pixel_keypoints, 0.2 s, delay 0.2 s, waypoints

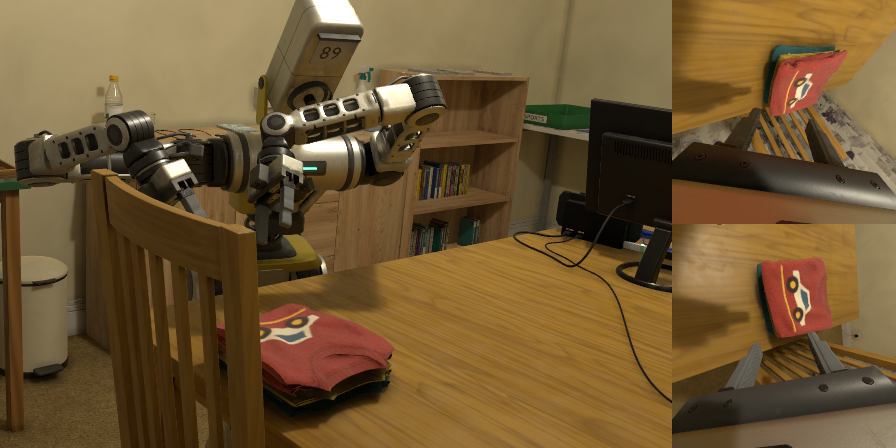R -226 28 1297, 52 85 -6, 60 -41 -68, 64. L -109 8 1409, 0 86 -51, 61 -41 -68, 64. Base. Camera 1302, 8 -96 -25

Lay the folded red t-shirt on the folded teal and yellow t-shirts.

R327354480345471491375442484 L448355487458428489426455496 B500500500
